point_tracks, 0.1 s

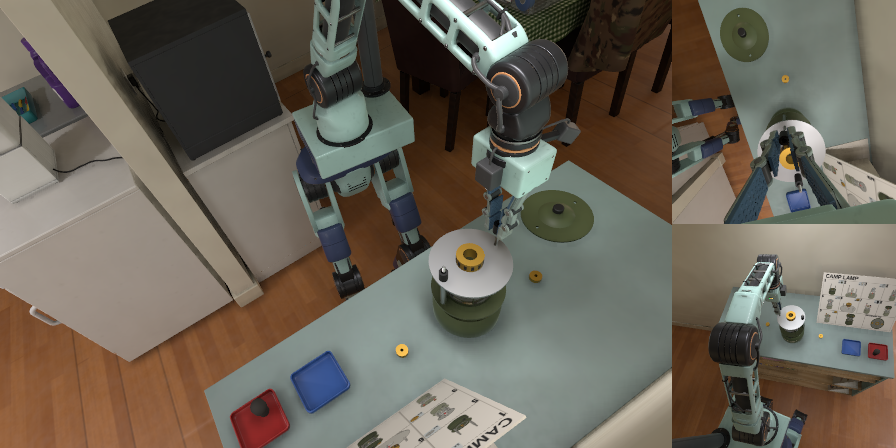R 277 -2 700, 19 61 77, 50 61 -61, 15. Base. Camera 1706, -20 -60 -77
0: (507.1, 172.3, 0.608)
1: (490.5, 215.8, 0.711)
2: (505.9, 228.5, 0.689)
base: (0.000, 0.000, 0.000)

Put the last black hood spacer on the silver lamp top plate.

0: (506.8, 174.2, 0.611)
1: (491.1, 217.9, 0.713)
2: (504.8, 229.2, 0.694)
